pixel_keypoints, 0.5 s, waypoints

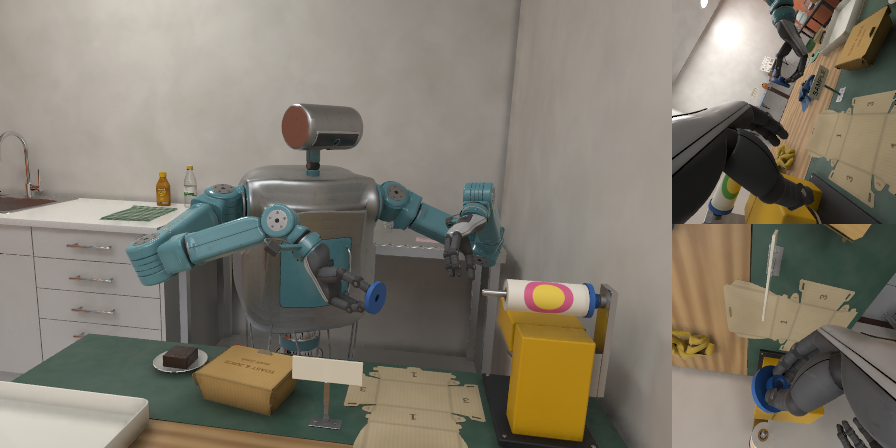R 55 131 918, 81 19 -55, 12 87 48, 18, tips 15 30 124, 22 63 125, 4 63 126. L 278 106 1102, 4 97 -24, 63 16 76, 70, tips 15 -4 124, 21 -89 126, 4 -89 125. Base. Camera 545, 3 -98 -19

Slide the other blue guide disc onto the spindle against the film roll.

R520584450585586493585603478t502524491i499487495m500490496 L620492499634573501615568497t500500500i500500500 B500500500
